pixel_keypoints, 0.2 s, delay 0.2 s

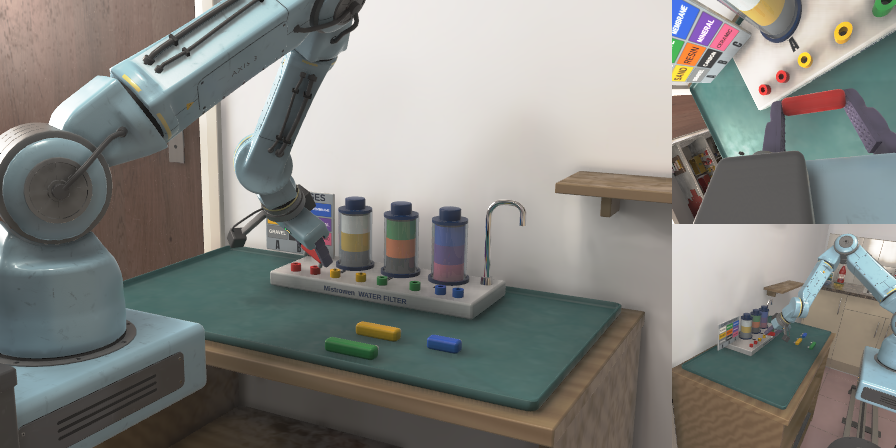R -55 27 1436, 28 61 74, 61 48 -63, 57. Base. Camera 445, 0 -98 -22

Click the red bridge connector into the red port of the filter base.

R424451550437515537463522553 B500500500
